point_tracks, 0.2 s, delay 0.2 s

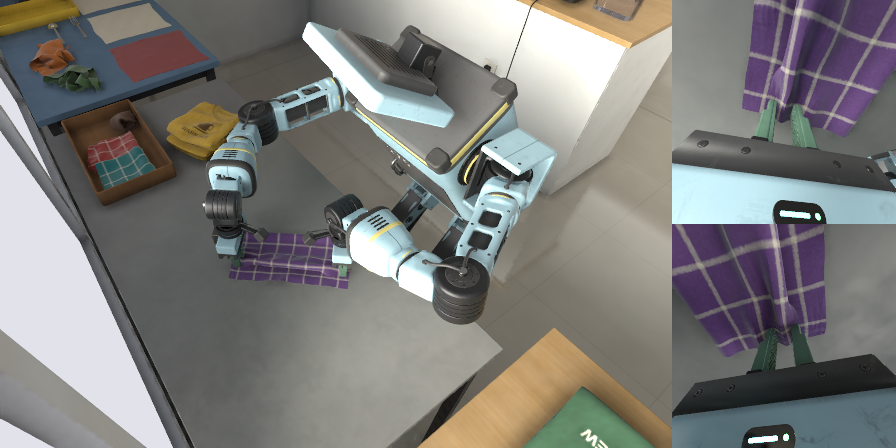R -257 90 1159, -1 64 77, -8 77 -64, 21. L 20 112 1140, 0 65 76, 9 -75 65, 21. Base. Camera 954, 0 -65 -76
0: (229.5, 228.5, 1.067)
1: (239.0, 251.1, 1.172)
2: (235.5, 263.8, 1.146)
10: (343.2, 237.2, 1.050)
11: (343.2, 260.0, 1.154)
12: (342.0, 273.0, 1.127)
base: (0.000, 0.000, 0.000)

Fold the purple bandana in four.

0: (227.6, 232.1, 1.061)
1: (238.0, 251.5, 1.173)
2: (232.9, 270.2, 1.134)
10: (343.2, 240.9, 1.044)
11: (343.6, 260.5, 1.154)
12: (341.8, 279.8, 1.115)
